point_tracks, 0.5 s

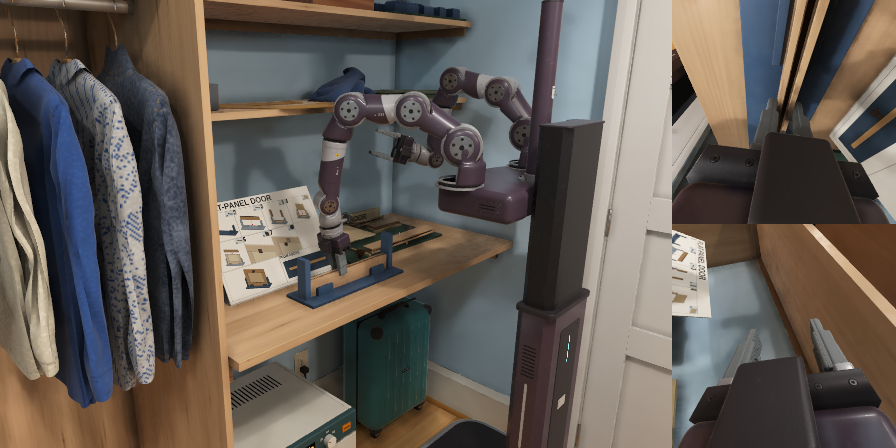R 138 -279 1786, -93 -20 -32, 28 -93 -23, 65. L 10 138 1597, 17 90 41, -70 -18 69, 19. Base. Camera 1514, -1 -96 -28
0: (406.5, 149.7, 1.824)
1: (371.7, 153.1, 1.796)
2: (379.2, 128.8, 1.776)
10: (331.6, 233.4, 1.549)
11: (333.9, 266.9, 1.611)
12: (342.8, 270.0, 1.584)
base: (0.000, 0.000, 0.000)

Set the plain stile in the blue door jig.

0: (406.4, 149.8, 1.824)
1: (371.6, 153.1, 1.796)
2: (379.1, 128.9, 1.776)
10: (331.5, 233.4, 1.549)
11: (331.5, 266.1, 1.619)
12: (345.2, 270.9, 1.577)
